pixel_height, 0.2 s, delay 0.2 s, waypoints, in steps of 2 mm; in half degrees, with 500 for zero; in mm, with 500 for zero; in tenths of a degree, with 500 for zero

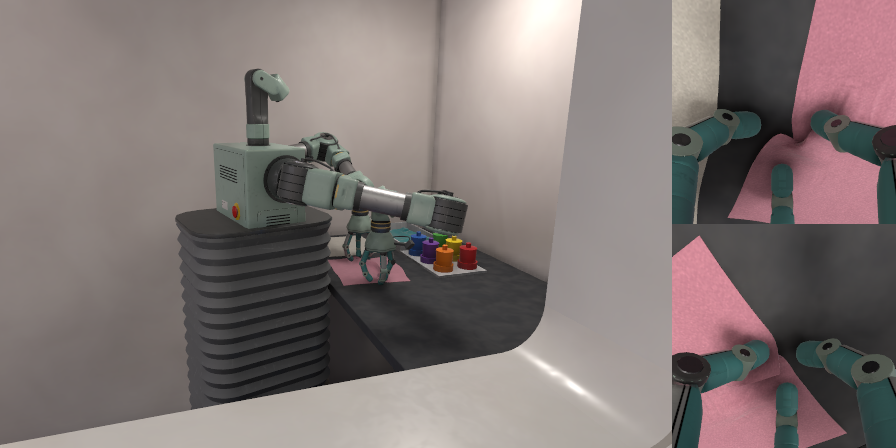R 135 500 1339, 0 100 -1, -78 0 -63, 29, tips 0 -21 147, 17 10 147, -22 16 147. L 85 501 1559, 0 100 0, 89 0 -47, 45, tips 0 31 147, 24 -14 147, -27 -18 147. Base. Camera 1396, 0 24 97, 100 -1 0

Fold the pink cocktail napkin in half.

R379277447500500500493t500506500i495497500m498498500 L358256446501499500493t500499500i496502500m502503500 B500500500
